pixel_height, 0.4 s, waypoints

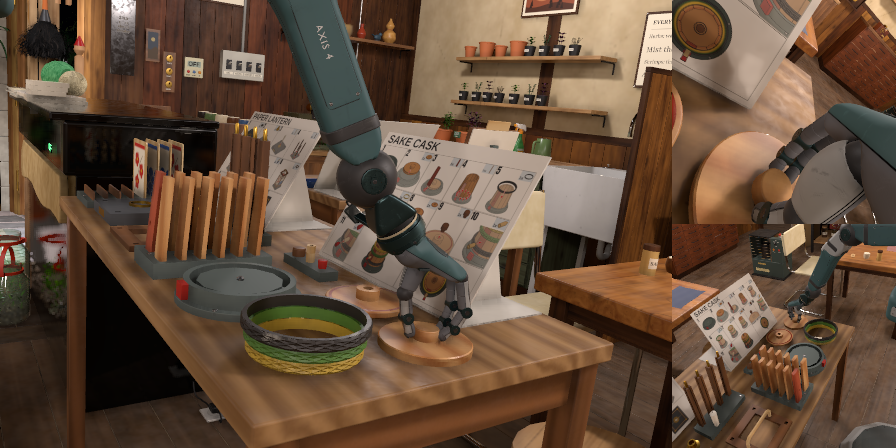R 158 297 789, 2 100 0, 98 -2 20, 28, tips 15 18 124, 21 62 125, 4 61 125. Base. Camera 323, 2 20 98, 100 -9 0

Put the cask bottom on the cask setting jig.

R430320037500500500485t501515498i499486496m500495499 B500500500
